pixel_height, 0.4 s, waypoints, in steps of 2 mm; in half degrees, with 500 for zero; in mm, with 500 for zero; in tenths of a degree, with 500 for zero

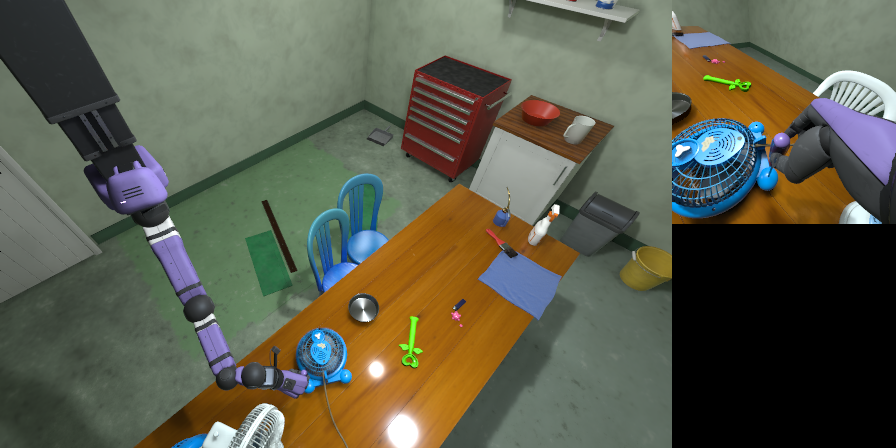R -125 1260 341, 17 89 42, 90 3 -43, 1, tips 16 31 121, 16 63 122, 7 32 70, -8 28 64, -17 31 56. Base. Camera 2238, 0 76 65, 100 0 0

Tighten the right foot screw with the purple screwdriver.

R301377480503500499499t505537480i508460481m500499500r500500499l500500501
